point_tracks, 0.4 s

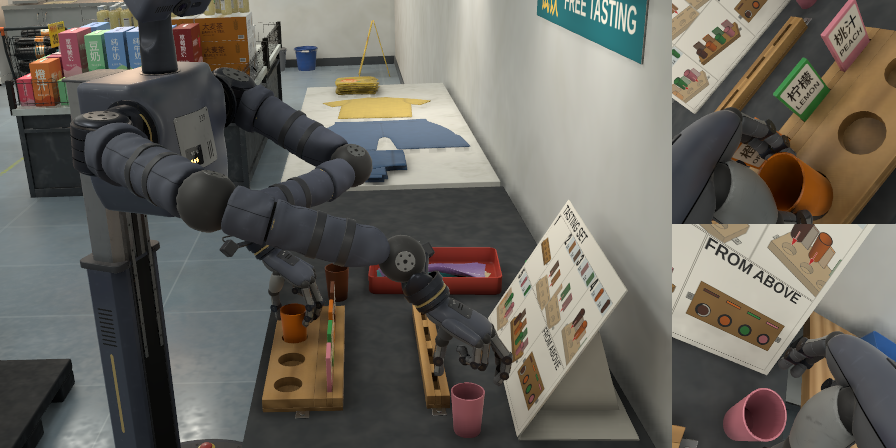R 214 237 1285, 4 94 34, 96 6 -27, 80, tips 15 -1 125, 24 94 126, 7 94 125, -10 40 66, -22 39 60. L -80 182 1573, 4 94 35, -93 -9 35, 45, tips 15 -13 124, 24 -72 125, 6 -73 125, -10 -42 56, -22 -41 51. Base. Camera 785, -4 -94 -35
0: (469.2, 303.1, 1.244)
1: (437.0, 367.1, 1.299)
2: (499.4, 373.9, 1.272)
3: (0.015, -0.001, 0.125)
4: (0.024, 0.094, 0.126)
5: (0.007, 0.094, 0.125)
6: (-0.010, 0.040, 0.066)
7: (-0.022, 0.039, 0.060)
10: (291.0, 259.2, 1.532)
11: (279.7, 313.2, 1.585)
12: (309.7, 317.6, 1.562)
13: (0.015, -0.013, 0.124)
14: (0.024, -0.072, 0.125)
15: (0.006, -0.073, 0.125)
16: (-0.010, -0.042, 0.056)
17: (-0.022, -0.041, 0.051)
base: (0.000, 0.000, 0.000)

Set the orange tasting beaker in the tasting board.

0: (469.2, 303.0, 1.244)
1: (437.0, 367.1, 1.299)
2: (499.4, 373.8, 1.272)
7: (-0.021, 0.039, 0.060)
10: (290.8, 261.6, 1.534)
11: (282.9, 315.9, 1.584)
12: (306.0, 319.3, 1.566)
13: (0.017, -0.026, 0.123)
14: (0.022, -0.065, 0.124)
15: (0.006, -0.066, 0.123)
16: (-0.011, -0.042, 0.056)
17: (-0.021, -0.041, 0.051)
